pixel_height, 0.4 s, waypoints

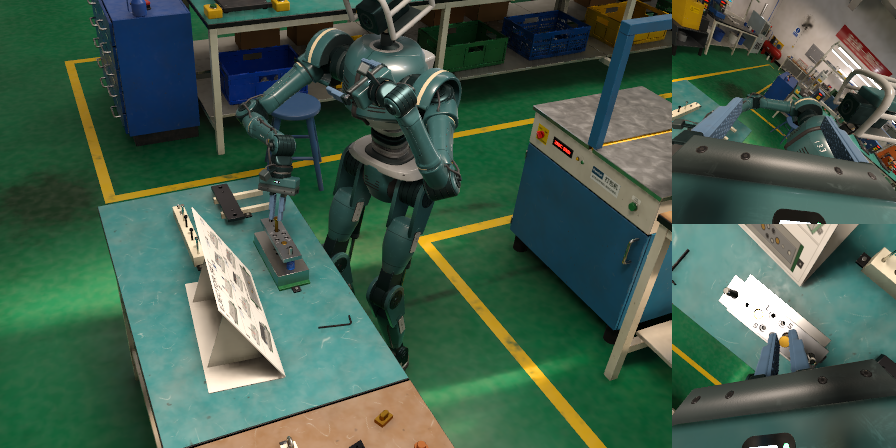R -132 1214 1708, -8 93 -36, -96 2 27, 15. L 59 759 1685, -56 11 82, 72 -41 55, 110. Base. Camera 1367, 2 59 81, 100 -4 0

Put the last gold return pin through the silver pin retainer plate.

R275225116500500500485 B500500500
